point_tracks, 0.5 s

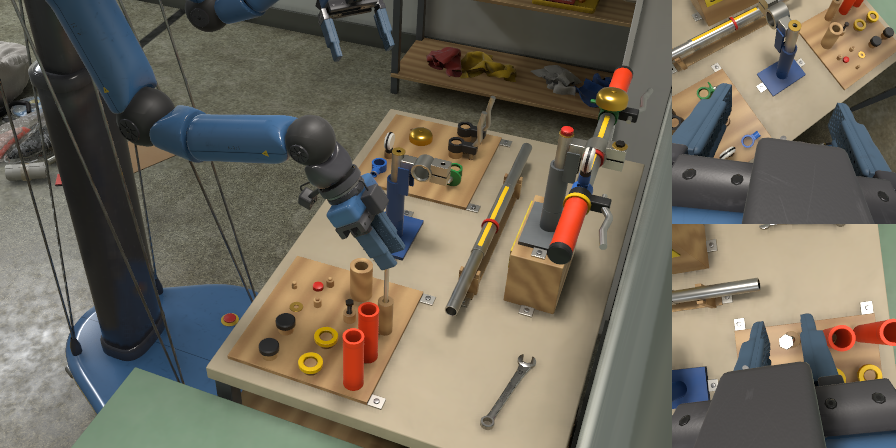R 85 45 1371, 55 76 35, -36 59 -72, 32. L 50 -327 1622, 29 95 -11, -93 25 -29, 94. Base. Camera 1088, -1 -77 -64
0: (347.3, 193.0, 1.329)
1: (394.1, 241.9, 1.389)
2: (383.6, 262.2, 1.352)
10: (343.2, -12.7, 1.635)
11: (333.4, 52.7, 1.605)
12: (389.5, 41.2, 1.638)
base: (0.000, 0.000, 0.000)

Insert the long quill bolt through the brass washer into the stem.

0: (347.3, 193.0, 1.329)
1: (391.0, 248.0, 1.378)
2: (386.9, 255.8, 1.363)
10: (343.2, -12.6, 1.634)
11: (333.4, 52.8, 1.605)
12: (389.6, 41.2, 1.638)
